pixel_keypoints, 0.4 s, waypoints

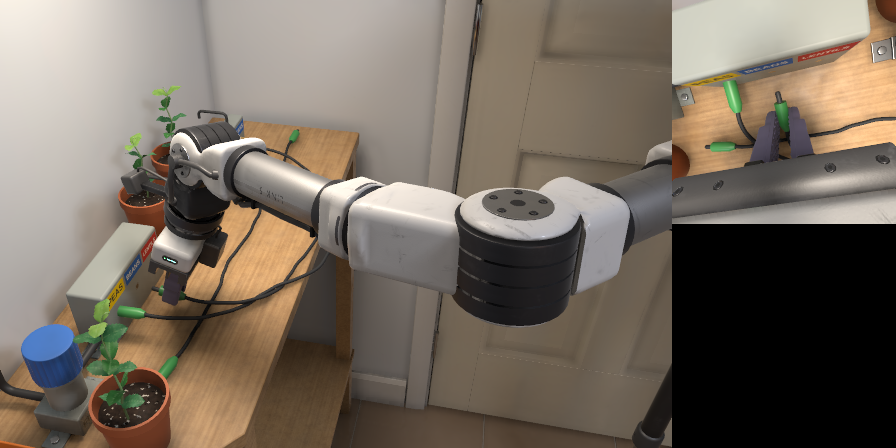R -211 85 852, -31 72 62, 21 -58 79, 13. Camera 626, 0 -80 -60

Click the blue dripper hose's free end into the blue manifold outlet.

R335485497329599503336584491
